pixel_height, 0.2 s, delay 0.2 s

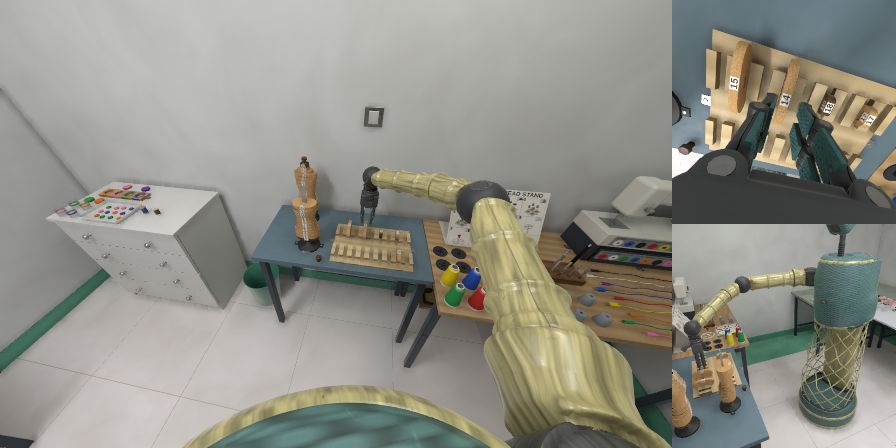R 154 701 878, -2 100 0, 98 2 -18, 29. Base. Head -10 40. Camera 823, 0 64 76, 100 0 0

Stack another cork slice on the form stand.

R365218106501499498500
